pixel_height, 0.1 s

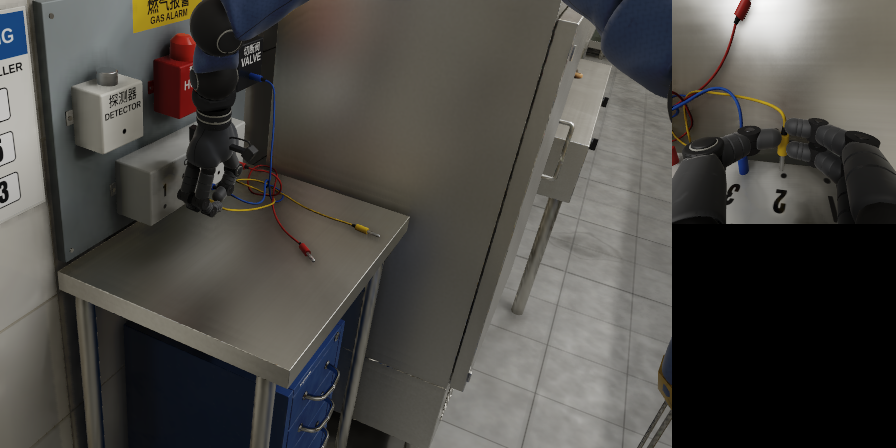R -156 614 1084, 1 99 13, -45 12 -88, 4, tips 0 -14 159, 15 10 161, -15 14 161. Base. Camera 701, 7 50 86, 99 -13 0

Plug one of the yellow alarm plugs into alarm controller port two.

R211203087500498500496t500517488i500487492m500484491 B500500500
